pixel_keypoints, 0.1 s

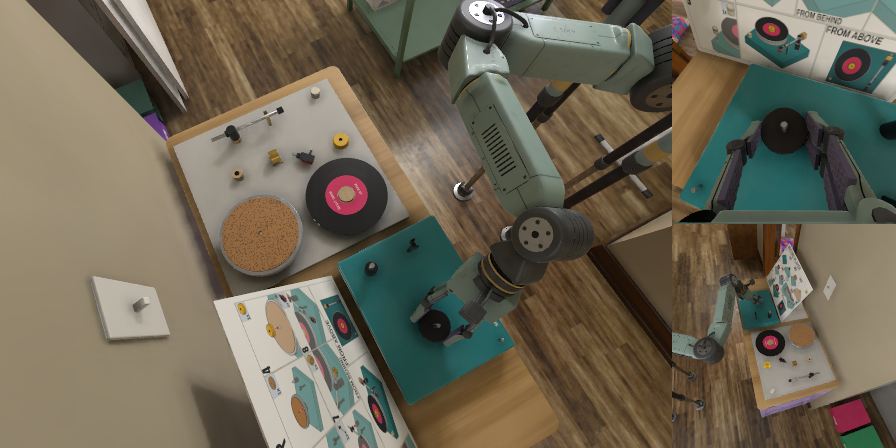R 176 172 579, -38 65 66, -71 -66 23, 53. Base. Camera 683, -4 -29 -96

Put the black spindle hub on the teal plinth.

R645592506613666507585626503
